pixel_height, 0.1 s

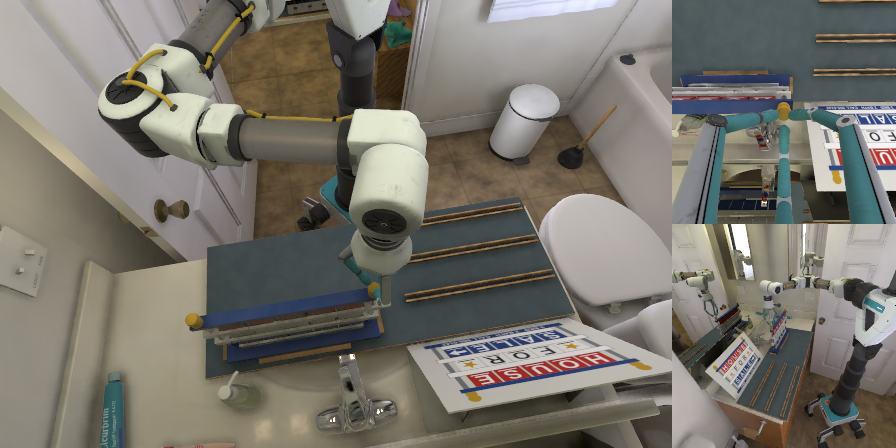R 43 616 209, 0 100 -1, 93 0 -36, 15, tips 0 -14 200, 12 7 199, -12 7 199. Base. Camera 945, -4 88 47, 100 5 0

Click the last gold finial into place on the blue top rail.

R373268350500500500526t500485500i513508500m487507500 B500500500
